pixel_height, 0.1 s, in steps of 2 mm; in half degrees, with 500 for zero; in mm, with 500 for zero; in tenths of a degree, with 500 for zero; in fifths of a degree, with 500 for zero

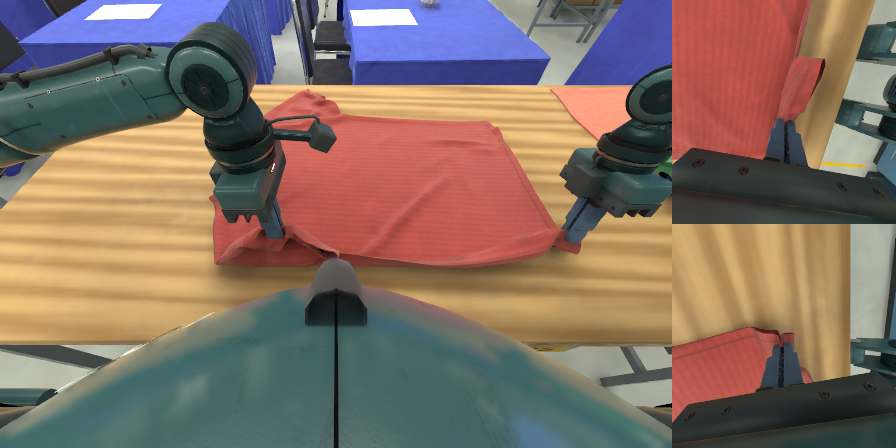R 380 359 244, 1 97 -26, 1 -26 -97, 3. L -89 319 225, 7 99 -9, -6 -8 -99, 3. Base. Head 0 54. Camera 1217, 0 81 59, 100 0 0

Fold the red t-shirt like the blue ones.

R570227430495500500497 L276211452498499498498 B500500500 E500500
